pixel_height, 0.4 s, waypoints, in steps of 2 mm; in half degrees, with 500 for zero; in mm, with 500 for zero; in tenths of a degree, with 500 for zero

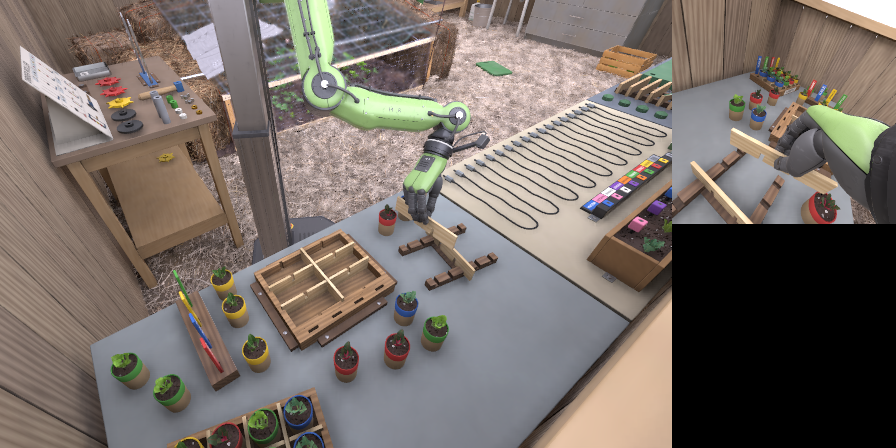R 195 534 574, 8 96 -25, -75 -10 -65, 1, tips 16 38 125, 24 55 125, 8 53 126, -10 43 56. Base. Camera 1485, -1 69 72, 100 2 0

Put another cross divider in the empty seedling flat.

R423216475500500500499t501514495i498494498m498492496r500500500 B500500397
